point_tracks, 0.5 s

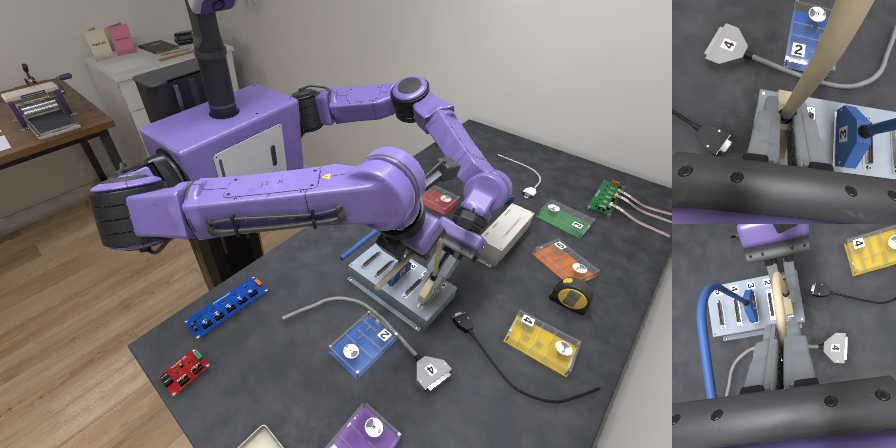R 134 37 589, 38 37 85, 71 46 -52, 8. L 198 114 741, -50 86 9, -71 -46 52, 14. Base. Camera 681, -1 -74 -67
0: (400.7, 217.6, 0.487)
1: (410.4, 241.6, 0.596)
2: (425.0, 250.3, 0.581)
10: (463.2, 228.4, 0.731)
11: (425.1, 274.7, 0.750)
12: (439.3, 283.7, 0.732)
base: (0.000, 0.000, 0.000)

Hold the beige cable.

0: (400.4, 221.7, 0.492)
1: (412.2, 246.0, 0.599)
2: (422.4, 252.2, 0.588)
10: (462.2, 232.3, 0.738)
11: (427.4, 279.8, 0.753)
12: (435.7, 285.2, 0.743)
